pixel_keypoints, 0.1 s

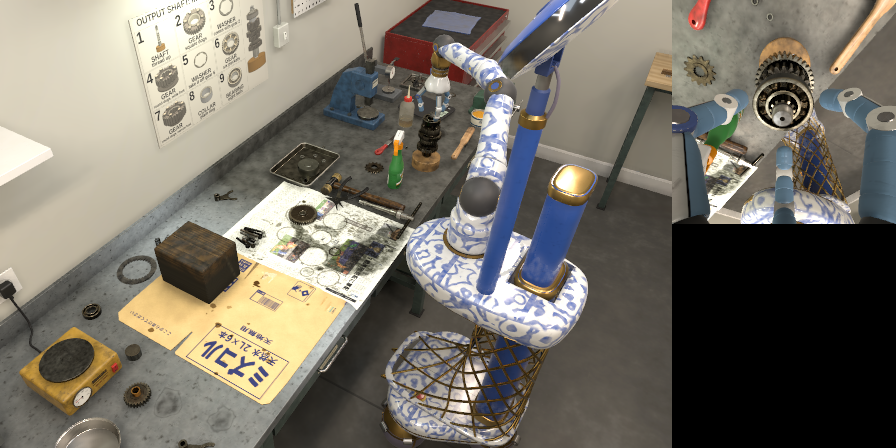R 360 -416 2013, -2 75 67, 89 31 -32, 73, tips 0 -45 146, 39 22 146, -38 23 146. Base. Camera 1248, 1 -75 -66

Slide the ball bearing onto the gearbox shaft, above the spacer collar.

R602272481583312484614324480t500486500i512507500m488507500 B500500500
